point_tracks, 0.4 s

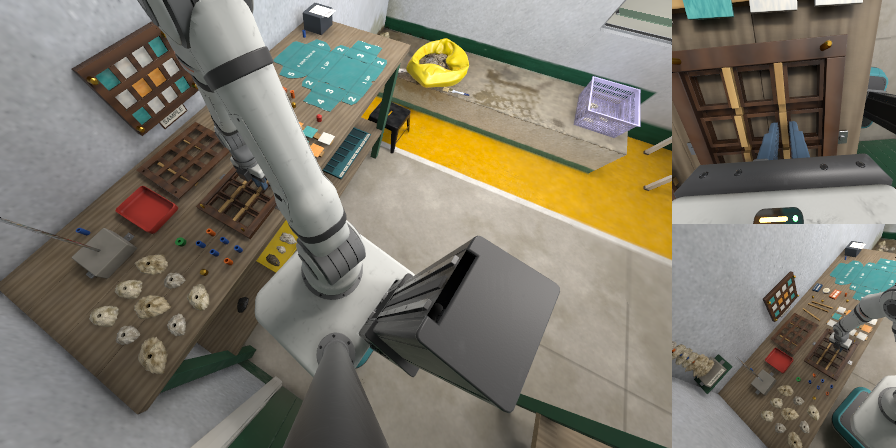R -254 -135 761, 0 42 91, 87 45 -21, 15. Base. Camera 1486, 0 -41 -91
0: (247.6, 159.6, 0.651)
1: (256.2, 181.2, 0.764)
2: (264.4, 185.4, 0.757)
base: (0.000, 0.000, 0.000)

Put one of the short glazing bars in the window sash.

0: (238.4, 142.6, 0.630)
1: (249.3, 166.8, 0.744)
2: (256.3, 172.4, 0.734)
